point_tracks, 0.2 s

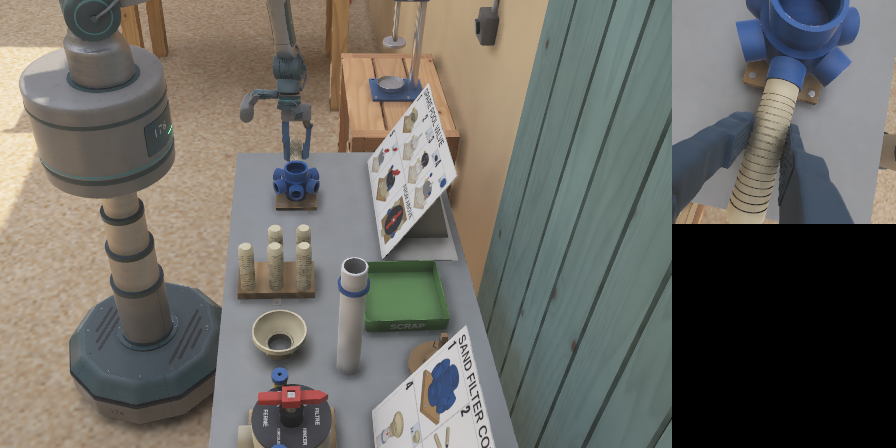R -130 -192 1948, -1 96 29, -100 1 -6, 32. Base. Camera 1192, 3 -76 -65
0: (288.7, 112.7, 1.913)
1: (298.3, 155.2, 1.950)
2: (280.0, 155.3, 1.946)
base: (0.000, 0.000, 0.000)

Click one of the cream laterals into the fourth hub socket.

0: (288.7, 113.0, 1.913)
1: (301.8, 155.5, 1.950)
2: (276.4, 155.6, 1.945)
